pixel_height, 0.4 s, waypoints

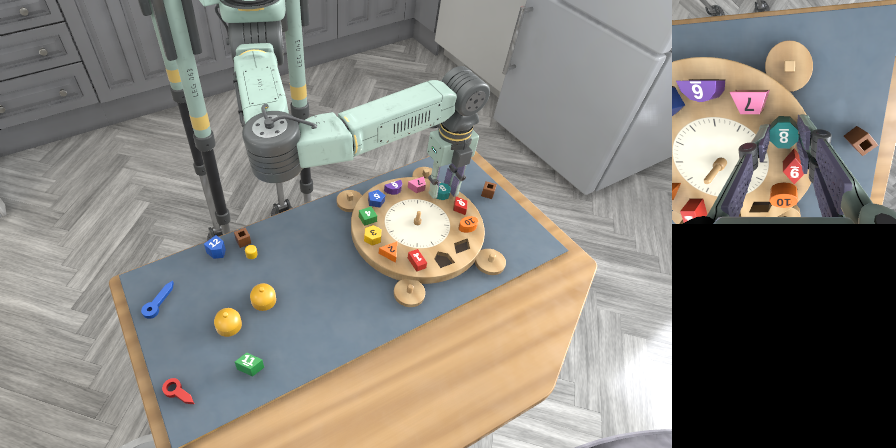R 233 782 787, 0 100 0, 92 0 40, 33. Base. Camera 838, 0 75 66, 100 0 0

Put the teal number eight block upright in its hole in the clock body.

R442186055500500500510
